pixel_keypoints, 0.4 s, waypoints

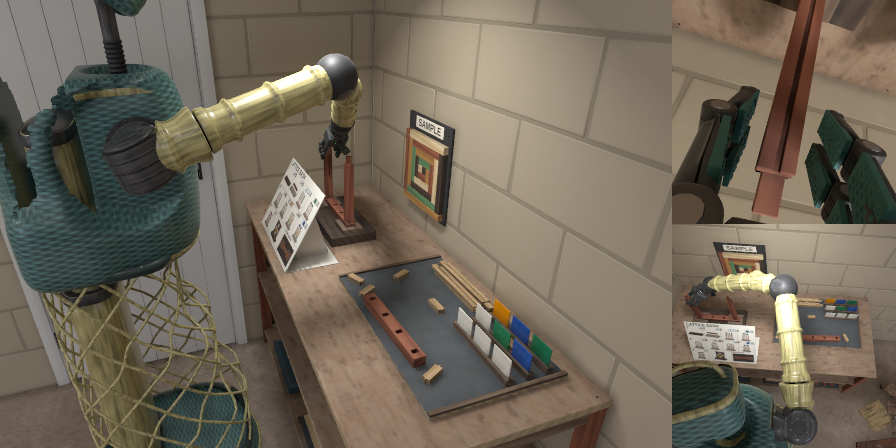R -26 -293 1919, -22 33 92, -94 16 -29, 50. Base. Camera 1670, -2 -90 -44

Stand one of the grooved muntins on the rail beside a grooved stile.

R499354491501377492484379492 B500500500
